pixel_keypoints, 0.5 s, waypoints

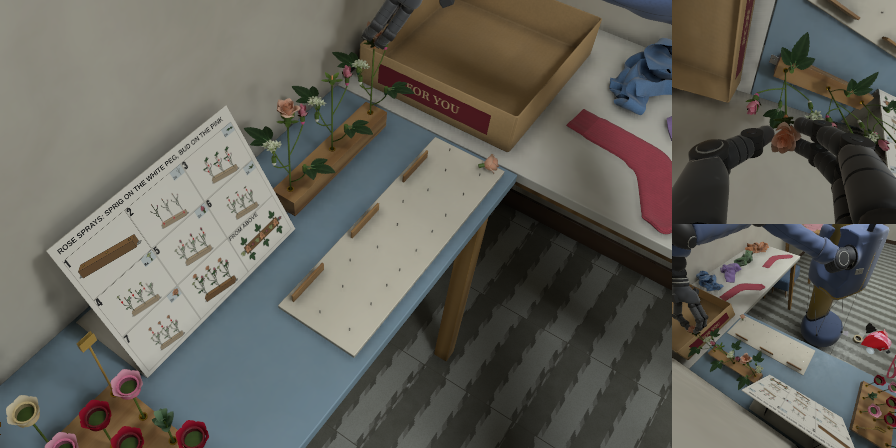R 87 -400 1482, -47 47 75, -29 72 -63, 24, tips 0 -24 176, 15 22 178, -15 23 178. Base. Camera 1183, 0 -62 -78

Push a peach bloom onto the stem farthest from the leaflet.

R573159494542207494539220503t500503500i500498499m500498499 B500500499
